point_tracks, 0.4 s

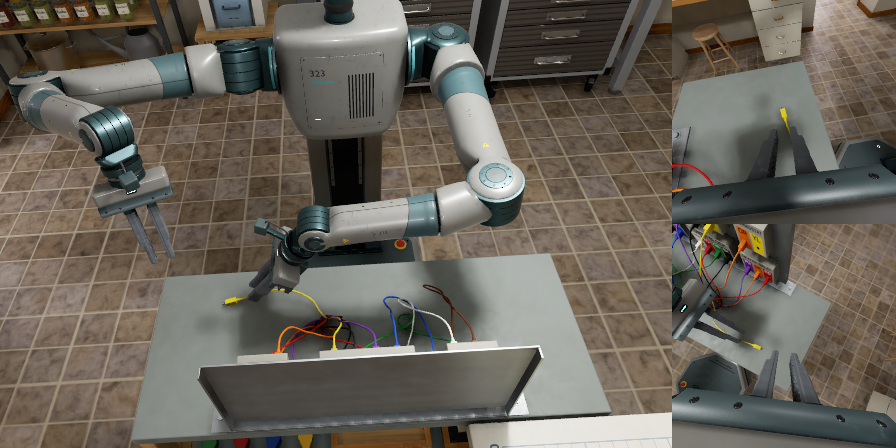R -344 57 986, 17 83 54, -92 32 -21, 22. L -180 148 1118, -54 54 64, 0 -77 64, 22. Base. Camera 1002, -5 -64 -77
0: (137.0, 200.3, 0.922)
1: (170.6, 248.6, 0.991)
2: (149.4, 255.7, 0.982)
10: (279.9, 263.0, 1.041)
11: (255.3, 281.2, 1.132)
12: (253.4, 297.4, 1.105)
base: (0.000, 0.000, 0.000)

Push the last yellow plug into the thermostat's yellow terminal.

0: (136.9, 200.4, 0.922)
1: (170.6, 248.7, 0.991)
2: (149.4, 255.8, 0.982)
10: (262.1, 260.7, 1.033)
11: (239.5, 279.6, 1.125)
12: (237.1, 295.8, 1.098)
